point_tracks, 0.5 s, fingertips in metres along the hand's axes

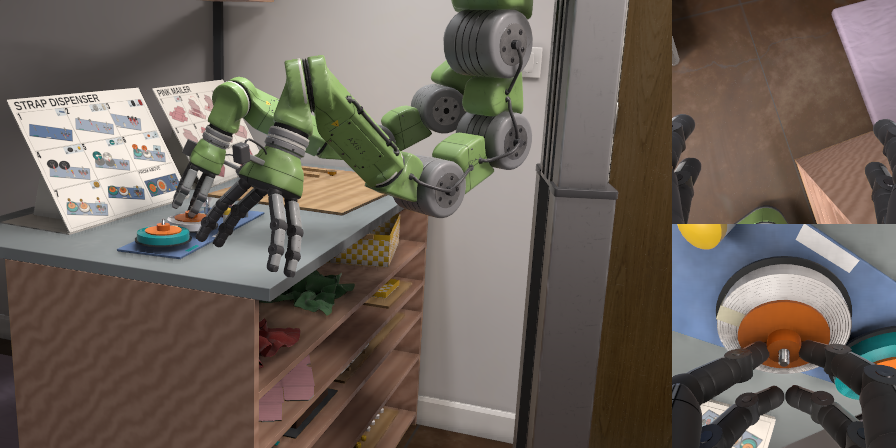R -321 -37 1705, -45 88 15, 20 26 -94, 20, tips 18 -18 147, 18 19 146, -18 8 143, -18 -8 143. L -128 37 1143, -35 93 -3, -74 -26 62, 126, tips 18 74 147, 18 -74 147, -18 -74 147, -18 74 147. Base. Camera 449, 3 -97 -24
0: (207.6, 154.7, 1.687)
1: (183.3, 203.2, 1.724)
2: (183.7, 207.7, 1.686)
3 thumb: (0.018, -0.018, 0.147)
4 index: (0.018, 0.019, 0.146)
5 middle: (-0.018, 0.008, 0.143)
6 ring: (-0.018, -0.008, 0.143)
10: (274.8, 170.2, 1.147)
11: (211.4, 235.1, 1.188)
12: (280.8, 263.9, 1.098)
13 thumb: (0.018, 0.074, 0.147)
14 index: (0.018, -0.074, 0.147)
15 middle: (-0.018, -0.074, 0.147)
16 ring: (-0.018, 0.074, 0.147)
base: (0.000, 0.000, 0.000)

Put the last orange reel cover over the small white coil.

0: (207.7, 154.9, 1.687)
1: (183.3, 202.7, 1.729)
2: (183.9, 208.4, 1.680)
3 thumb: (0.018, -0.024, 0.147)
4 index: (0.018, 0.025, 0.146)
5 middle: (-0.018, 0.016, 0.144)
6 ring: (-0.018, -0.016, 0.144)
10: (275.1, 170.0, 1.147)
11: (211.7, 235.0, 1.188)
12: (281.1, 263.7, 1.098)
